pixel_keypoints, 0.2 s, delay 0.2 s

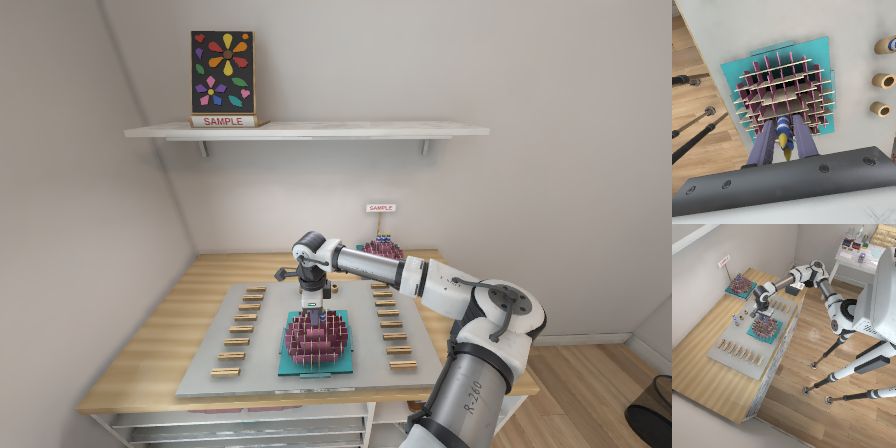R -57 252 620, 1 87 49, -4 -49 87, 26. Base. Camera 654, 0 -87 -49

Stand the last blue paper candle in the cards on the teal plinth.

R475570471 B500500500
